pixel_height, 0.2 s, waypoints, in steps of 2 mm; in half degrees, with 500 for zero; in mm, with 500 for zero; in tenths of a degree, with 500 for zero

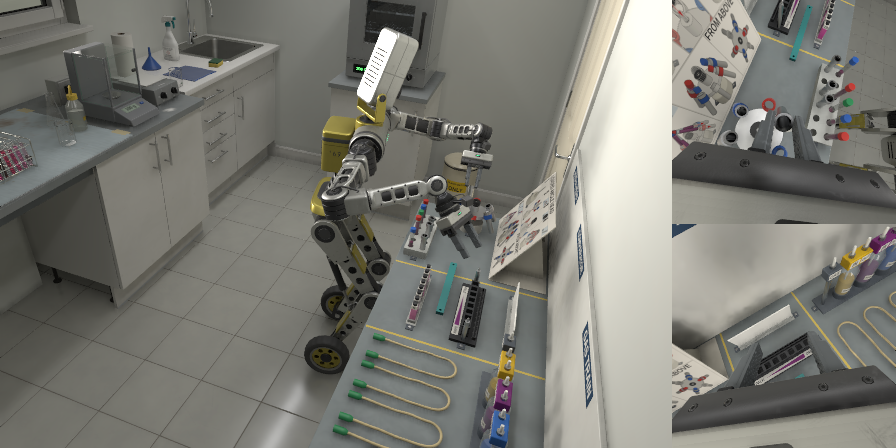R 437 836 1186, 54 71 -46, -65 0 -76, 64. L 570 905 1711, -18 77 -62, -97 -3 24, 25. Base. Camera 1886, 3 55 84, 100 -6 0

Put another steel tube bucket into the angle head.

R470248525 L477186486493510499493 B500500500
